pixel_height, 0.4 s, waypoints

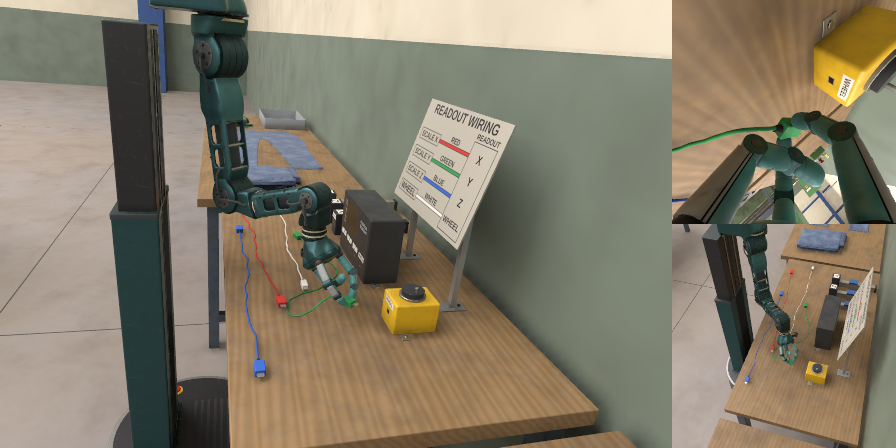R 66 555 945, 53 71 -47, 52 -71 -47, 28, tips 0 29 106, 16 9 154, -17 10 154. Base. Camera 620, 3 37 93, 100 -9 0

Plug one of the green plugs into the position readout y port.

R334263073499449498485t500500500i480489489m519489490 B500500500
